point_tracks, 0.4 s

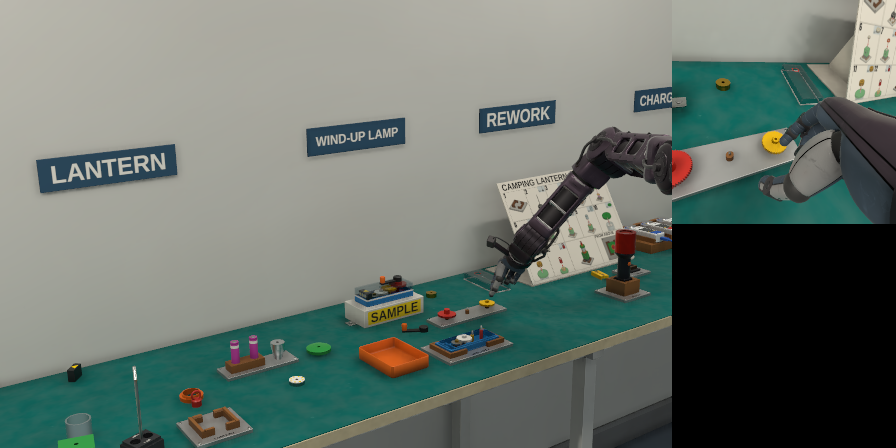R 382 158 1960, -38 87 32, 22 -25 94, 23, tips 13 15 104, 13 64 105, 5 36 62, -8 34 55, -18 33 48. Base. Camera 737, -3 -97 -25
0: (514.1, 245.6, 1.922)
1: (491.5, 290.8, 1.940)
2: (492.1, 285.0, 1.980)
3: (0.013, 0.015, 0.104)
4: (0.013, 0.064, 0.105)
5: (0.005, 0.036, 0.062)
6: (-0.008, 0.034, 0.055)
7: (-0.018, 0.033, 0.048)
base: (0.000, 0.000, 0.000)

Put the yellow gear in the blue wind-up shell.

0: (519.3, 250.1, 1.962)
1: (497.2, 294.3, 1.981)
2: (497.8, 288.4, 2.022)
3: (0.013, 0.014, 0.104)
7: (-0.017, 0.033, 0.050)
